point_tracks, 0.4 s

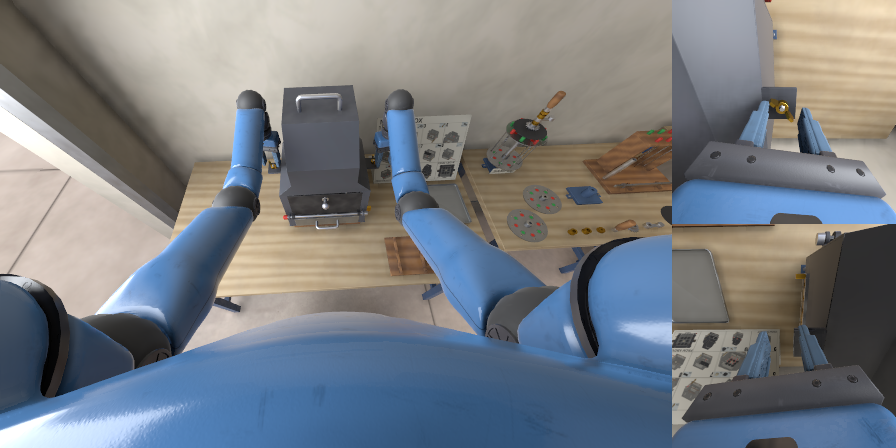R 179 -232 830, 0 47 88, -97 21 -11, 41. L -240 -232 831, -1 47 88, -99 -10 5, 42. Base. Camera 905, 0 -48 -88
0: (390.2, 133.6, 0.724)
1: (391.1, 158.9, 0.833)
2: (375.4, 161.8, 0.826)
10: (261.1, 134.0, 0.725)
11: (262.2, 159.8, 0.832)
12: (278.6, 161.3, 0.829)
base: (0.000, 0.000, 0.000)

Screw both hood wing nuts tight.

0: (386.9, 131.2, 0.711)
1: (388.3, 157.3, 0.820)
2: (372.2, 160.3, 0.813)
10: (257.4, 135.8, 0.704)
11: (259.1, 162.3, 0.811)
12: (275.9, 163.8, 0.807)
base: (0.000, 0.000, 0.001)
